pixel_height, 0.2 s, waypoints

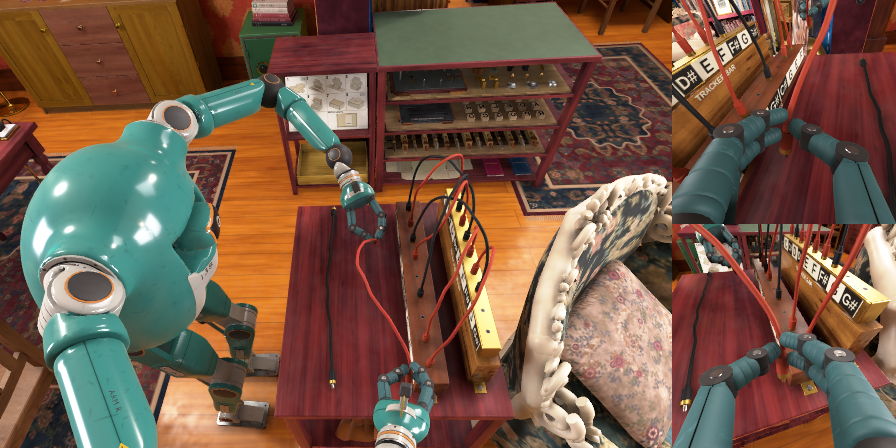R 93 753 269, 28 45 85, 96 -8 -28, 2, tips 0 -12 145, 12 4 146, -12 10 146. L 50 783 629, 36 41 -84, -93 23 -29, 2, tips 0 13 145, 12 -4 147, -12 -9 146. Base. Camera 888, -5 76 65, 100 6 0

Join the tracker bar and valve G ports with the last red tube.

R429376159519507496498t500516492i500487493m500487494 L379248113480481495498t500480490i500517492m500514493 B500500500
